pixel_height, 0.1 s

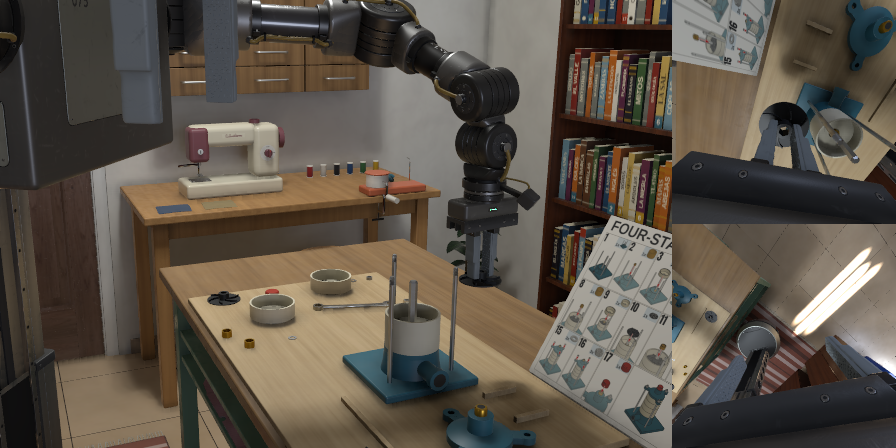R -94 43 477, 0 100 0, -22 0 -98, 110. L 239 390 1172, 1 100 0, -87 1 -49, 19. Base. Camera 579, 0 26 97, 100 0 0

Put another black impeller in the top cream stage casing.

R185091537500500500500 L467244233500504501498 B500500500
